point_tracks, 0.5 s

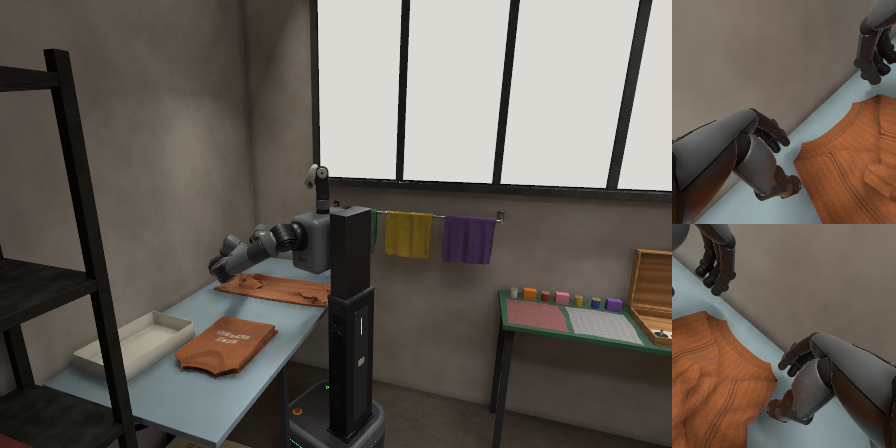R -537 229 2207, 1 97 25, -96 -6 26, 46, tips 17 15 124, 26 78 125, 6 78 125, -15 79 121. L -627 267 2037, 0 97 26, 88 12 -45, 46, tips 17 -15 124, 26 -78 125, 6 -78 124, -15 -79 121. Base. Camera 1680, -1 -97 -26
0: (243.1, 242.3, 2.177)
1: (249.6, 262.0, 2.199)
2: (239.6, 261.1, 2.216)
3: (0.017, 0.015, 0.124)
4: (0.026, 0.078, 0.125)
5: (0.006, 0.078, 0.125)
6: (-0.015, 0.079, 0.121)
10: (218.9, 251.0, 2.006)
11: (225.1, 272.8, 2.023)
12: (216.2, 270.6, 2.052)
13: (0.017, -0.015, 0.124)
14: (0.026, -0.078, 0.125)
15: (0.006, -0.078, 0.124)
16: (-0.015, -0.079, 0.121)
base: (0.000, 0.000, 0.000)

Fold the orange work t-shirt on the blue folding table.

0: (244.8, 241.8, 2.186)
1: (251.3, 261.5, 2.207)
2: (241.3, 260.5, 2.225)
3: (0.017, 0.016, 0.124)
6: (-0.016, 0.079, 0.121)
10: (220.4, 250.3, 2.016)
11: (226.4, 272.1, 2.032)
12: (217.7, 269.8, 2.063)
14: (0.026, -0.077, 0.125)
15: (0.006, -0.079, 0.124)
16: (-0.016, -0.079, 0.121)
base: (0.000, 0.000, 0.032)
